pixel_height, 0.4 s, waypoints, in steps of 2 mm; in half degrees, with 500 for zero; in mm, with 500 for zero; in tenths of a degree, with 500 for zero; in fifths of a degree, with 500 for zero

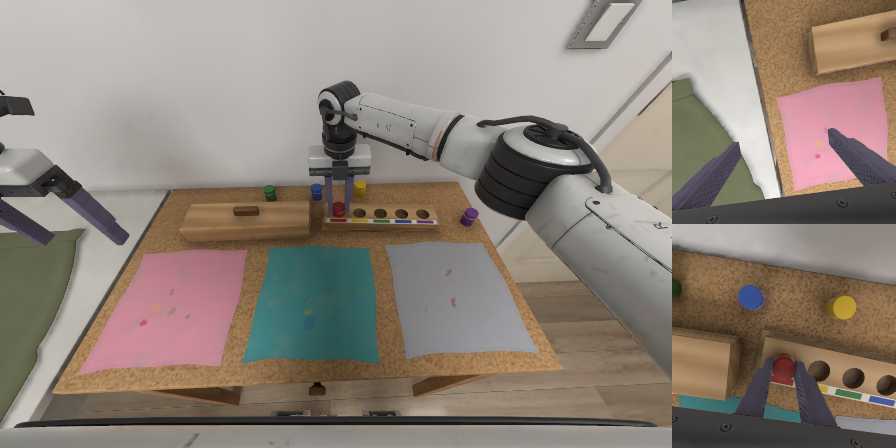R 7 443 430, 0 100 0, 100 0 5, 31. L -459 341 256, 0 100 0, 100 0 0, 128. Base. Head 0 50. Camera 1295, 0 77 64, 100 0 0

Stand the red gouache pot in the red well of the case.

R337205427500500500513 L080235477 B500500500 E501500
